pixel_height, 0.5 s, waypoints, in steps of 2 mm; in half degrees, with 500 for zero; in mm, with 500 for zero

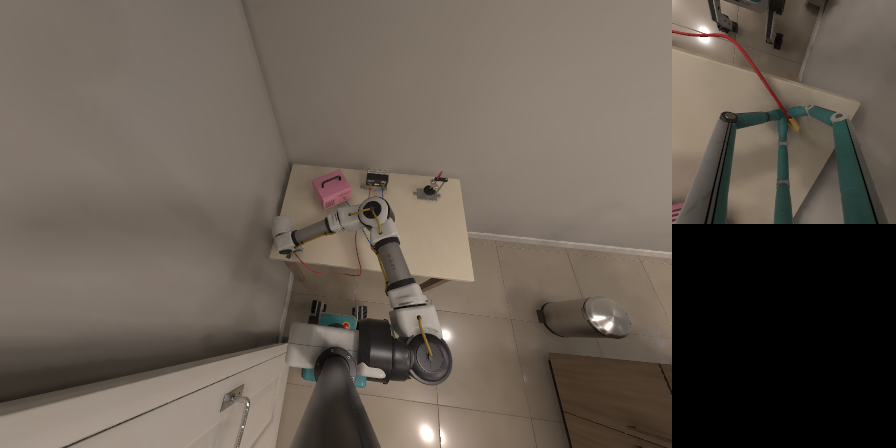R -216 1069 366, -3 100 3, -93 -4 35, 2, tips 0 -5 198, 11 6 198, -4 0 197. Camera 1079, 0 90 43, 100 0 0

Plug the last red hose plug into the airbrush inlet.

R291247017500500499518t500515494i476486490m519492492
